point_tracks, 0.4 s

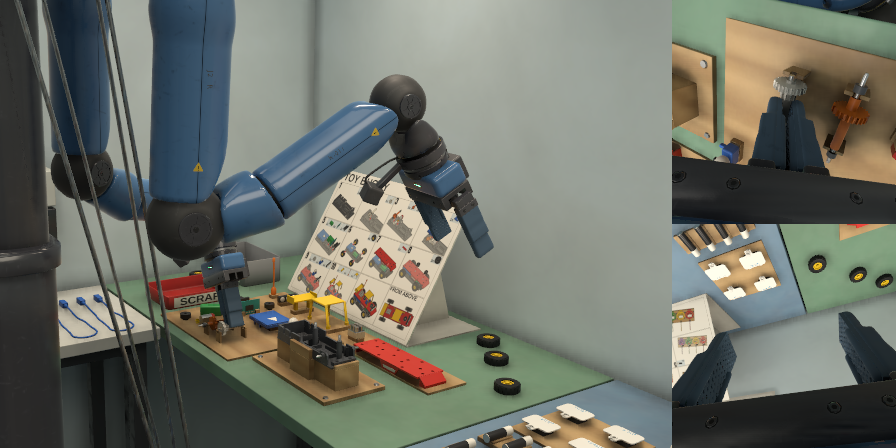R 178 19 1269, 43 80 41, -45 -21 87, 94. L -193 183 1675, 21 97 -12, -53 22 82, 7. Base. Camera 595, 2 -97 -23
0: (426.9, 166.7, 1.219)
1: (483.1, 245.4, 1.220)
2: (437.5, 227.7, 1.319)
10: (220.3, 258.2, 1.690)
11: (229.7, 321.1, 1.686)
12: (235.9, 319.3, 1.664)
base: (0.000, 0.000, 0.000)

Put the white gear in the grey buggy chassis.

0: (426.9, 166.6, 1.219)
1: (483.1, 245.3, 1.220)
2: (437.5, 227.7, 1.319)
10: (228.9, 240.7, 1.667)
11: (239.2, 304.1, 1.661)
12: (244.0, 302.6, 1.645)
